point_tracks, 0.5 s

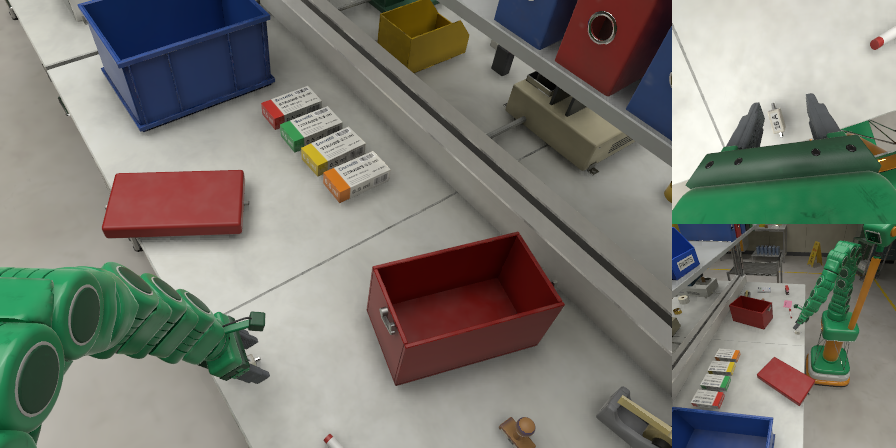R -146 241 982, 41 43 81, 37 73 -57, 60. Camera 992, 2 -62 -78
0: (213.6, 341.0, 0.885)
1: (246.7, 339.0, 1.005)
2: (259.5, 378.0, 0.959)

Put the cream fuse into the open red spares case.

0: (197.9, 337.5, 0.886)
1: (226.9, 336.2, 1.009)
2: (243.1, 373.2, 0.965)
